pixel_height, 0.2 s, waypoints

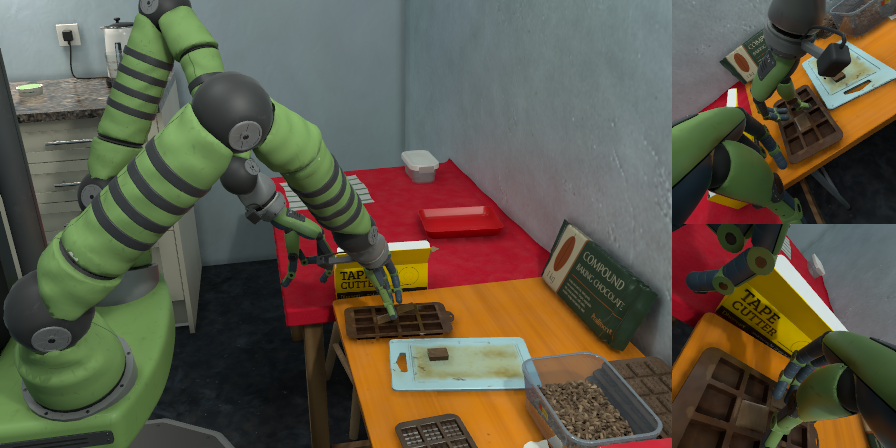R 86 673 1134, 31 95 -1, 16 -5 99, 36, tips 15 15 146, 23 67 144, 6 67 144. L -91 620 1165, 0 100 0, -100 0 -9, 39, tips 16 -2 145, 15 -79 143, 6 -34 81. Camera 718, -2 40 92, 100 4 0

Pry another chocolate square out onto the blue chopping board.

R392311029499500501500t500500500i500500500m500500500 L303277097500500500499t500500500i500500501m500500500
